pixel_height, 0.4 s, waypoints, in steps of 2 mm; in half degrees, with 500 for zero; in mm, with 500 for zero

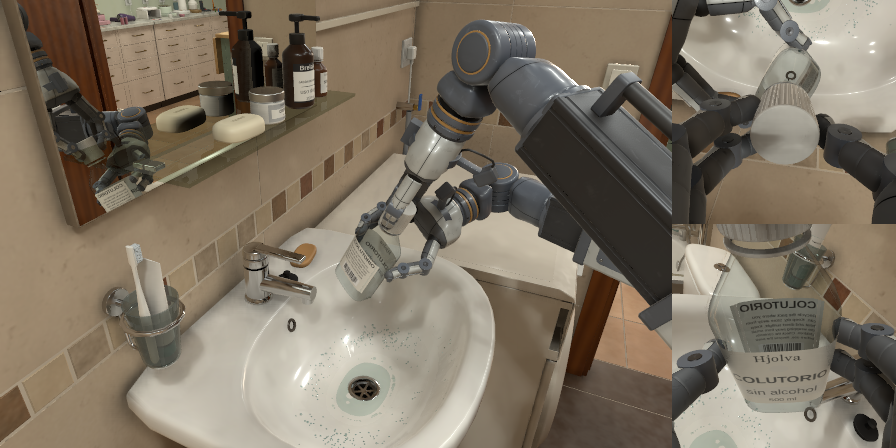R 65 392 639, -86 23 -46, -52 -43 74, 63, tips 0 -44 145, 12 37 146, -12 36 146. L 85 305 604, -33 90 28, -44 12 -89, 26, tips 0 24 144, 12 -22 146, -12 -16 145. Camera 1420, 0 48 88, 100 0 0

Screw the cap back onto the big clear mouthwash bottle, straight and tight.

R376249515500500500486t500532493i500476494m500476494 L396211555475567521485t500470487i500530486m500518493
